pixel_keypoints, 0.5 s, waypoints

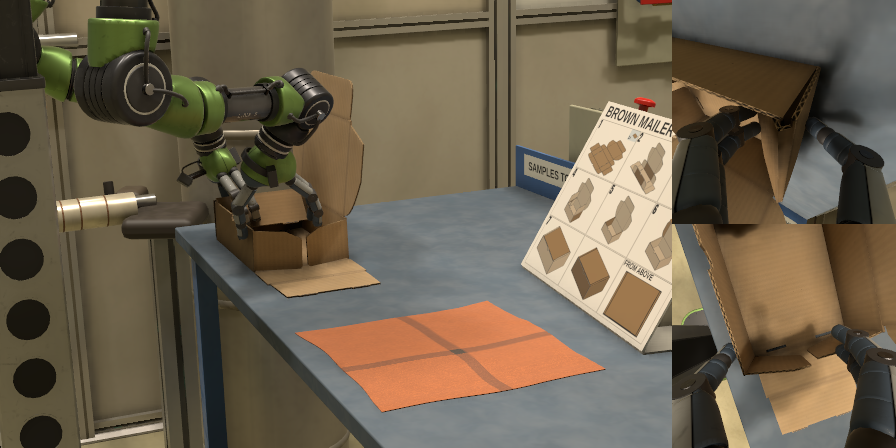R -98 -1 1881, 10 81 57, 97 -21 13, 105, tips 0 -60 146, 12 59 147, -12 65 145. L -168 -8 2085, 45 89 -4, -27 18 94, 50, tips 0 33 145, 12 -37 147, -12 -33 147. Base. Camera 536, -4 -97 -25

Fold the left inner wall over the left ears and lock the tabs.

R432410500406510500475490500t500500500i500501500m500495502 L380408493406497494412494505t500486497i500511499m500511498 B500500500
